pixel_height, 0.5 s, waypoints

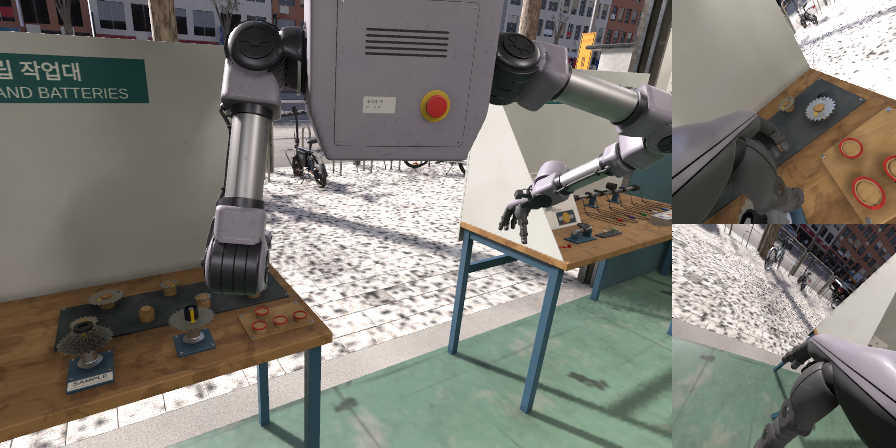R 553 419 1165, 0 100 0, -12 0 99, 96, tips 15 -12 123, 26 105 124, 5 106 125, -16 106 122, -40 102 103. L -277 532 997, -2 100 0, 46 1 -89, 52, tips 15 -13 125, 23 -80 126, 5 -80 125, -11 -40 66, -27 -38 59. Base. Camera 666, 1 33 94, 100 -3 0

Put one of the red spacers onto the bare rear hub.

R513232247 L245282127502543499502t500500500i500499500m500499500r500500501l500500501 B500500500
